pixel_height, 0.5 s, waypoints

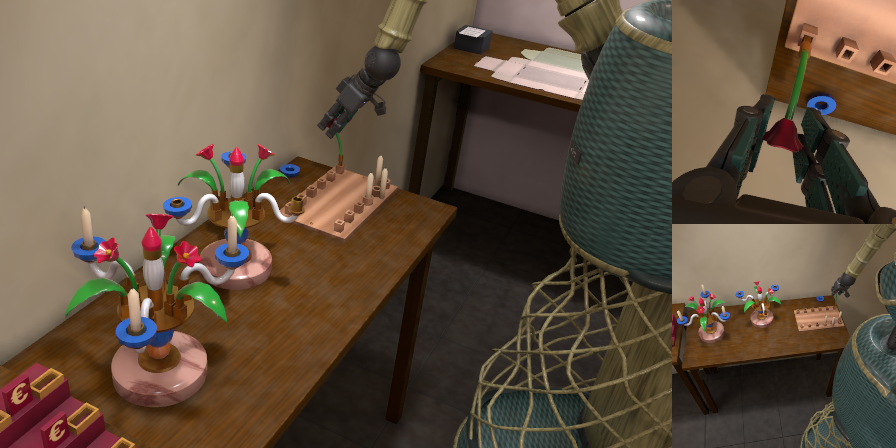R 51 756 1703, -47 85 24, -46 0 -89, 31. Base. Camera 885, 4 53 85, 100 -8 0

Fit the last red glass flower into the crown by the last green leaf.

R333095220501475500470 B500500500
